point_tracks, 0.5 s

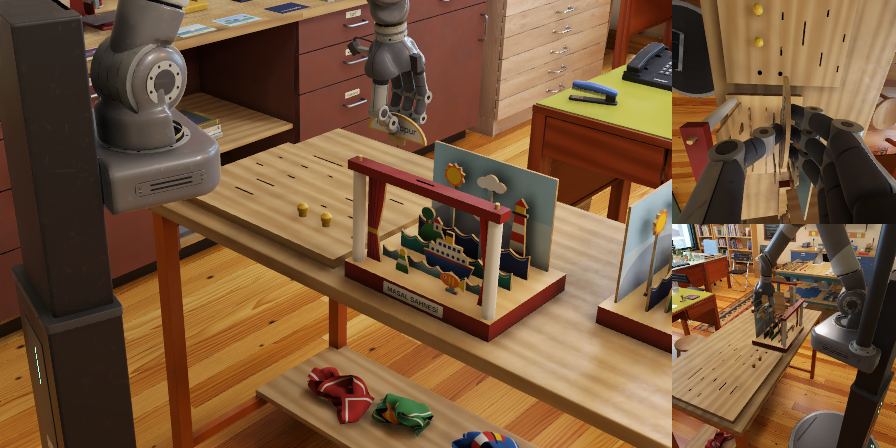R 117 -196 1849, 9 84 53, 68 -44 59, 0, tips 0 -11 175, 30 11 177, 0 11 178, -30 11 178. Base. Camera 917, 0 -90 -44
0: (392.0, 63.6, 1.785)
1: (392.5, 123.5, 1.843)
2: (399.1, 119.5, 1.855)
3: (0.000, -0.011, 0.175)
4: (0.030, 0.011, 0.177)
5: (0.000, 0.011, 0.178)
6: (-0.030, 0.011, 0.178)
base: (0.000, 0.000, 0.000)

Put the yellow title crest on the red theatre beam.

0: (408.3, 67.6, 1.663)
1: (407.8, 131.9, 1.719)
2: (415.0, 127.6, 1.732)
3: (0.000, 0.017, 0.158)
4: (0.030, -0.004, 0.171)
5: (0.000, -0.006, 0.170)
6: (-0.030, -0.006, 0.171)
